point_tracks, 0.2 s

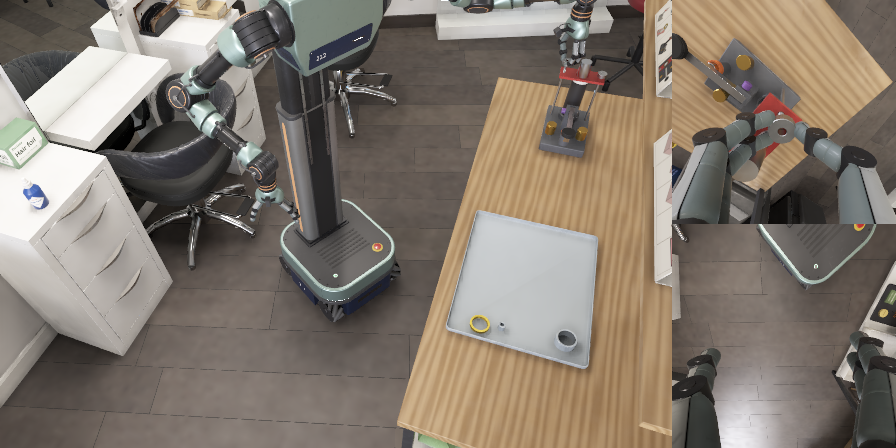R -203 -22 1749, 6 64 76, 100 -1 -7, 126, tips 0 -75 146, 12 74 147, -12 74 147. L 762 -543 1740, 6 65 76, -30 -71 63, 17, tips 0 18 145, 12 -17 146, -12 -17 146. Base. Camera 2129, -6 -64 -77
0: (268.3, 191.5, 1.657)
1: (252.2, 216.6, 1.754)
2: (295.8, 216.1, 1.744)
3: (0.000, -0.075, 0.146)
4: (0.012, 0.074, 0.147)
5: (-0.012, 0.074, 0.147)
10: (576.5, 24.5, 1.649)
11: (562.8, 55.6, 1.752)
12: (569.3, 61.4, 1.728)
13: (0.000, 0.018, 0.145)
14: (0.012, -0.017, 0.146)
15: (-0.012, -0.017, 0.146)
base: (0.000, 0.000, 0.000)

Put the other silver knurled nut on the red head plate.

10: (576.3, 24.4, 1.648)
11: (563.9, 56.7, 1.746)
12: (567.8, 60.1, 1.732)
13: (0.000, 0.008, 0.142)
14: (0.012, -0.009, 0.143)
15: (-0.012, -0.009, 0.143)
